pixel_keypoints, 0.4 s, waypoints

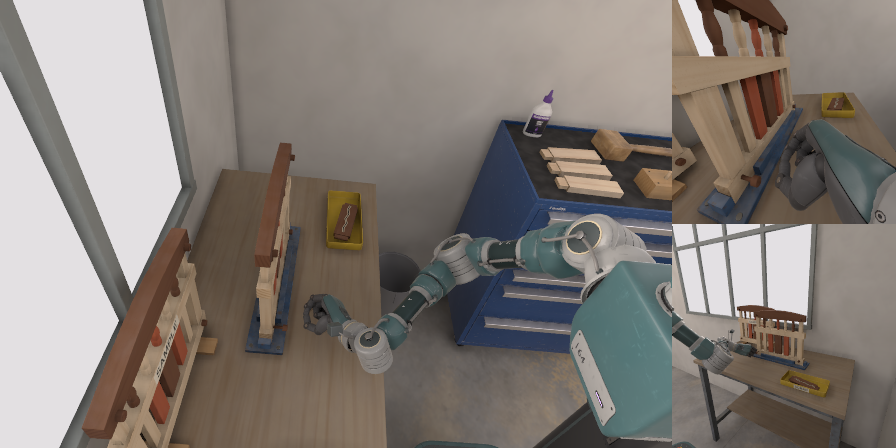R -79 224 1034, -79 29 54, 6 -84 54, 0, tips 17 40 104, 20 51 106, 7 44 63, -10 43 56, -22 42 51. Base. Camera 951, 9 -71 -70

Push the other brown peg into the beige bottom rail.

R497638495458657495459641498t500498501i501502502m500501501r500500501l500500500 B500500500
